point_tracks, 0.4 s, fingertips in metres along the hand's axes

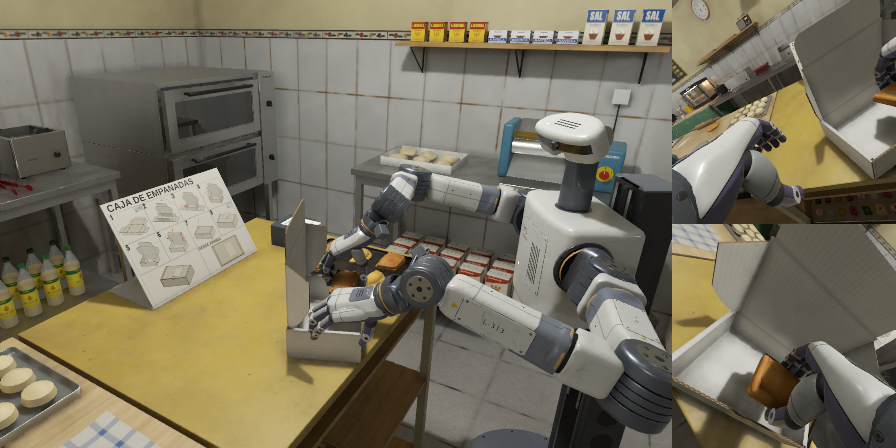R 22 137 1162, 0 92 38, -99 -4 11, 62, tips 15 7 125, 21 85 126, 4 85 125, -12 84 122, -27 83 109. L 10 202 890, -20 79 58, 94 33 -12, 70, tips 15 -4 124, 21 -90 125, 4 -89 125, -12 -90 122, -27 -89 109. Base. Camera 1568, 1 -93 -38
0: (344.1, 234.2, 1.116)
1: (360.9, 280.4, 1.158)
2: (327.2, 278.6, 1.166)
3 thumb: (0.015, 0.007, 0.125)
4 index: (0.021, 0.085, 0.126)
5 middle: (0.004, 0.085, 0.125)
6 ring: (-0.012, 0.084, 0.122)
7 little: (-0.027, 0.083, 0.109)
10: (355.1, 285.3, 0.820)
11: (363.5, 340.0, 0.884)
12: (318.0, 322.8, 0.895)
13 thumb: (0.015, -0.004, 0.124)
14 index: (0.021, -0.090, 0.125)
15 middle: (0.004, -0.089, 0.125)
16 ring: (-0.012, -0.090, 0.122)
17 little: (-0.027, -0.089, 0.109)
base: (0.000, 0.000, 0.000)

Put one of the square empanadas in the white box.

0: (328.0, 253.7, 1.050)
1: (343.0, 301.9, 1.091)
2: (313.6, 300.1, 1.098)
3 thumb: (0.014, 0.020, 0.124)
4 index: (0.021, 0.079, 0.126)
5 middle: (0.004, 0.080, 0.125)
6 ring: (-0.012, 0.082, 0.122)
10: (355.4, 285.4, 0.820)
11: (363.8, 340.1, 0.884)
12: (318.2, 322.8, 0.895)
15 middle: (0.004, -0.090, 0.125)
